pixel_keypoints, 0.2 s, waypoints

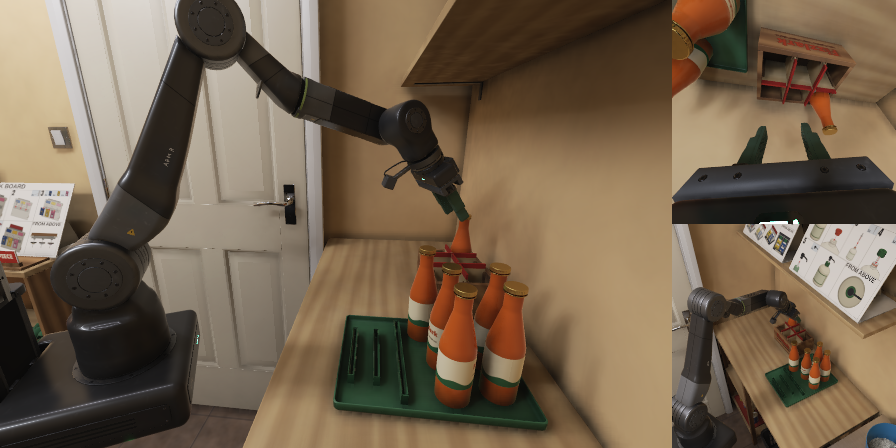R 261 -28 667, 57 74 35, -19 -30 94, 48. Base. Camera 414, -1 -96 -29

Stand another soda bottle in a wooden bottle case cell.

R572425377611507372595492385 B501500500
